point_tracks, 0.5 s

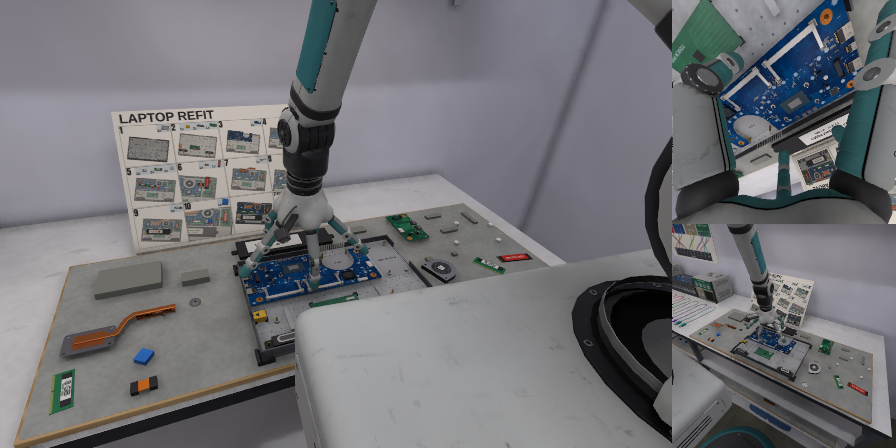R -66 56 721, -9 80 60, -35 -59 73, 140, tips 0 -78 147, 113 -36 129, 46 63 147, -46 63 146, -113 -37 129. Base. Camera 501, 5 -85 -52
0: (302.7, 200.3, 0.649)
1: (313.4, 281.9, 0.663)
2: (289.6, 227.6, 0.780)
3: (0.000, -0.078, 0.147)
4: (0.113, -0.036, 0.129)
5: (0.046, 0.063, 0.147)
6: (-0.046, 0.063, 0.146)
7: (-0.113, -0.037, 0.129)
base: (0.000, 0.000, 0.000)

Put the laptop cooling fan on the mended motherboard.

0: (337.8, 187.9, 0.652)
1: (356.7, 260.6, 0.684)
2: (307.1, 226.6, 0.755)
3: (0.000, -0.065, 0.147)
5: (0.037, 0.051, 0.147)
6: (-0.036, 0.050, 0.146)
7: (-0.113, -0.036, 0.129)
